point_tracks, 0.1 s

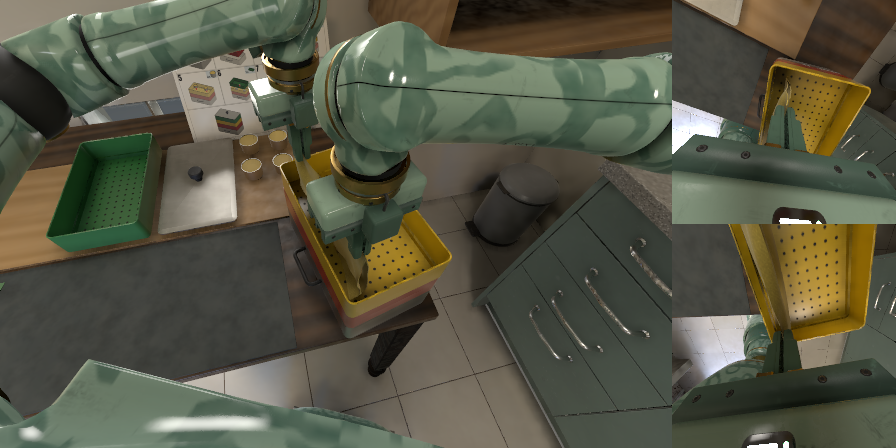R 30 28 385, 0 58 81, 91 -34 24, 2. L -56 -118 490, 0 57 82, 91 -34 24, 2. Base. Head 12 55. Camera 1352, 0 -57 -82
0: (366.4, 179.5, 0.288)
1: (350.8, 248.2, 0.383)
2: (366.4, 242.0, 0.388)
10: (292.2, 79.2, 0.392)
11: (306.9, 148.4, 0.493)
12: (294.1, 152.3, 0.488)
base: (0.000, 0.000, 0.000)
head: (0.212, 0.959)

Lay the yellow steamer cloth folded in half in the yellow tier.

0: (365.4, 180.0, 0.288)
1: (350.9, 248.2, 0.383)
2: (364.9, 242.7, 0.388)
10: (291.5, 79.8, 0.392)
11: (305.7, 149.0, 0.493)
12: (294.2, 152.5, 0.488)
head: (0.214, 0.958)
